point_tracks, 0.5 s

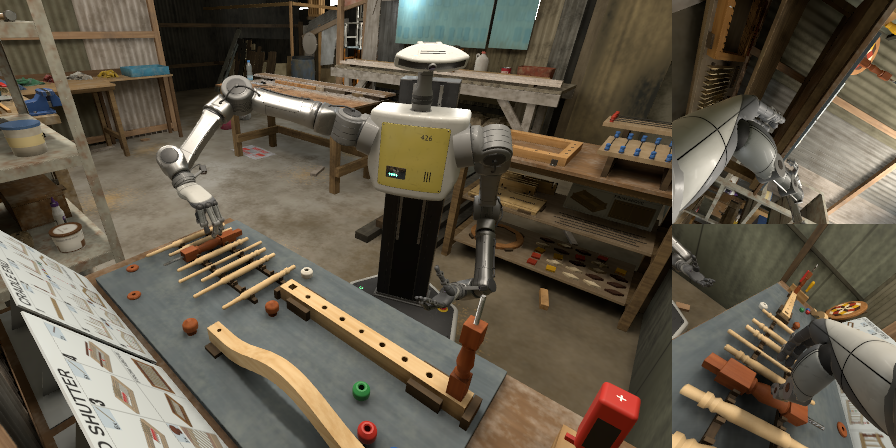R -366 19 1065, 11 94 34, 74 15 -66, 36, tips 14 24 134, 25 77 135, 7 77 135, -11 43 71. L 320 201 1205, -62 -63 -47, 51 -77 37, 104, tips 9 10 133, 25 -112 135, 6 -113 135, -11 -113 131. Base. Camera 1395, 2 -87 -49
0: (201.4, 190.0, 1.024)
1: (206.1, 227.9, 1.083)
2: (215.9, 231.0, 1.046)
3: (0.014, 0.024, 0.134)
4: (0.025, 0.077, 0.135)
5: (0.007, 0.077, 0.135)
6: (-0.011, 0.043, 0.071)
10: (448.0, 302.3, 1.261)
11: (438.4, 268.0, 1.228)
12: (423.1, 299.1, 1.182)
13: (0.009, 0.010, 0.133)
14: (0.025, -0.112, 0.135)
15: (0.006, -0.113, 0.135)
16: (-0.011, -0.113, 0.131)
base: (0.000, 0.000, 0.000)

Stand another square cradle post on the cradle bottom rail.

0: (196.3, 189.5, 1.030)
1: (202.7, 226.5, 1.092)
2: (212.0, 229.7, 1.055)
3: (0.015, 0.024, 0.134)
10: (448.0, 302.4, 1.261)
11: (438.5, 268.1, 1.228)
12: (423.2, 299.1, 1.182)
